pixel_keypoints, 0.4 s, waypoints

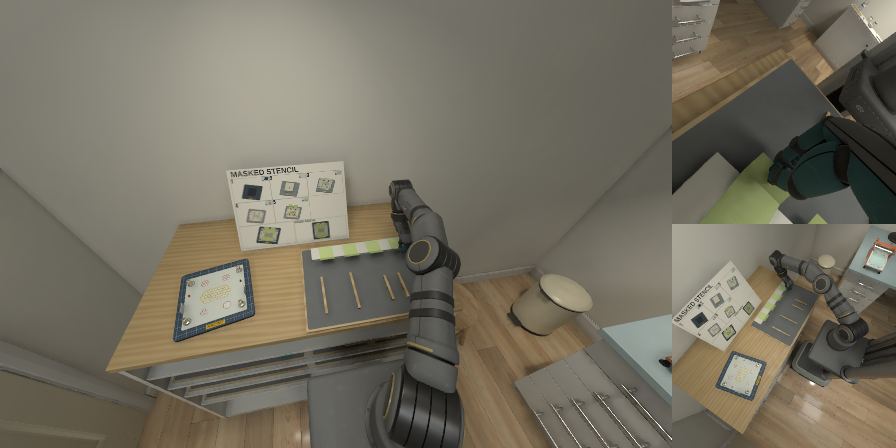R 236 84 820, -3 61 79, 17 78 -60, 0, tips 13 38 103, 18 45 105, 5 45 106. Base. Camera 660, 0 -74 -68

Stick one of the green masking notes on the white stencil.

R572506401558524428560532431t501506498i499491497m499494497 B500500500
